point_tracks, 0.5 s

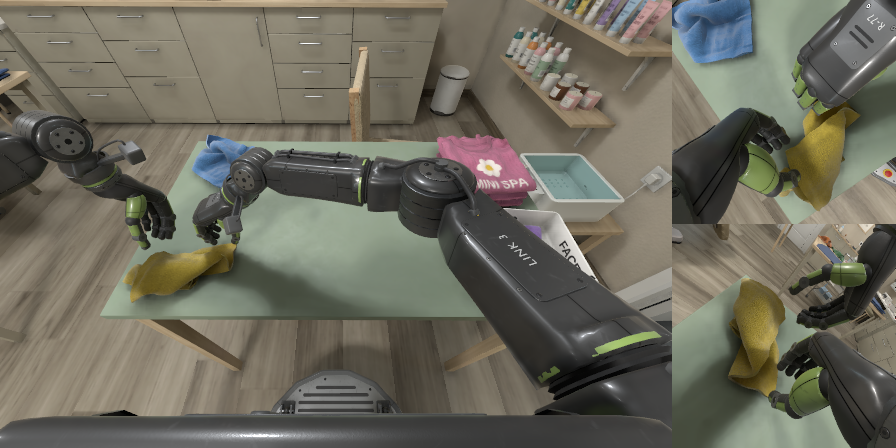R -255 34 583, -6 61 79, -100 -5 -3, 29, tips 15 25 125, 21 69 126, 4 69 125, -12 69 122, -27 72 110. L -370 28 525, 4 95 30, -13 30 -94, 37, tips 15 -21 125, 21 -73 125, 4 -73 125, -12 -74 122, -28 -76 109. Base. Head 0 52. Camera 522, 0 -62 -79
0: (205.0, 202.2, 0.488)
1: (234.0, 238.5, 0.583)
2: (212.0, 237.4, 0.582)
3: (0.015, 0.025, 0.125)
4: (0.021, 0.069, 0.126)
5: (0.004, 0.069, 0.125)
6: (-0.012, 0.069, 0.122)
7: (-0.027, 0.072, 0.110)
10: (139.0, 177.9, 0.489)
11: (143.1, 241.9, 0.498)
12: (165.5, 232.0, 0.552)
13: (0.015, -0.021, 0.125)
14: (0.021, -0.073, 0.125)
15: (0.004, -0.073, 0.125)
16: (-0.012, -0.074, 0.122)
17: (-0.028, -0.076, 0.109)
base: (0.000, 0.000, 0.000)
head: (-0.001, 0.906)

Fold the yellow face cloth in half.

0: (208.8, 209.2, 0.504)
1: (236.5, 243.4, 0.599)
2: (215.1, 242.3, 0.597)
3: (0.015, 0.024, 0.125)
10: (154.5, 195.2, 0.530)
11: (155.0, 254.7, 0.531)
12: (175.3, 245.7, 0.586)
17: (-0.027, -0.076, 0.109)
